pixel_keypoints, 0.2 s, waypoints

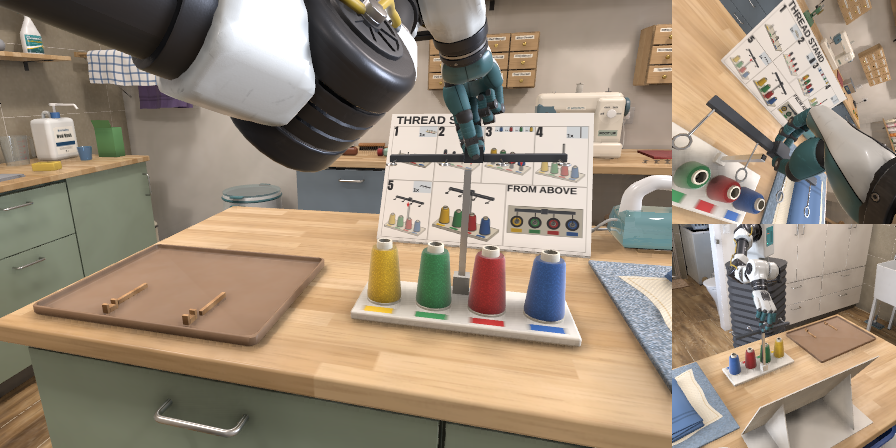R 198 -110 647, 27 94 20, 29 -27 92, 18, tips 14 30 125, 23 62 125, 6 62 125, -10 43 56, -22 42 51. Base. Camera 317, -2 -96 -28

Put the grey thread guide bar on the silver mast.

R616260498634387508634385488t500512497i499496499m500494498r500500500l501500500 B500500500
